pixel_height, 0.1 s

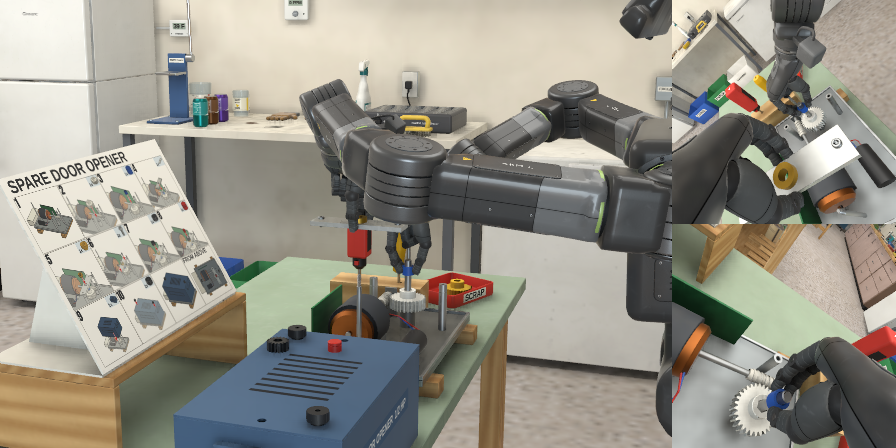R 131 475 1751, 0 100 0, -87 0 50, 13, tips 15 32 124, 23 60 125, 7 60 126, -10 43 56, -22 41 51. L 37 352 1586, 0 100 0, -34 0 -94, 34, tips 14 -22 124, 23 -71 125, 6 -71 125, -10 -43 56, -22 -42 51. Base. Camera 630, 0 22 98, 100 0 0

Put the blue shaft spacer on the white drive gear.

R407278130500500500487t501521493i499491497m499489495r500499500l500500500 L358219278500500500485t503466488i499517495m499517493r500501500l501501501 B500500500
